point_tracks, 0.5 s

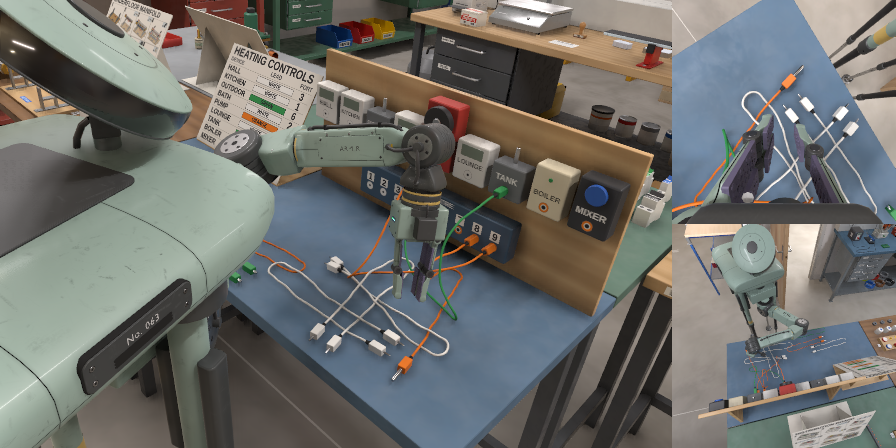R 125 109 985, -9 95 28, -98 -3 -21, 26. Base. Camera 1558, 5 -85 -52
0: (417.0, 219.4, 0.951)
1: (420.2, 286.4, 0.990)
2: (394.8, 286.1, 0.980)
base: (0.000, 0.000, 0.000)

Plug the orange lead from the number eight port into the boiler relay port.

0: (430.1, 259.6, 0.905)
1: (425.8, 331.3, 0.934)
2: (400.0, 320.9, 0.952)
